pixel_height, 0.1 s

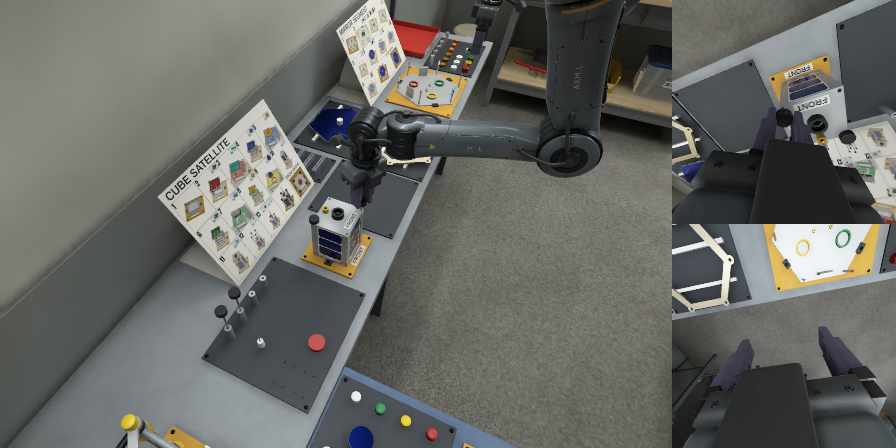R 465 584 1263, 0 100 0, 42 0 91, 94. L 66 692 668, 0 100 0, -83 0 -56, 24. Base. Camera 862, 0 76 65, 100 0 0

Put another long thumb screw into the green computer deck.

L360203155500500500477 B500500500
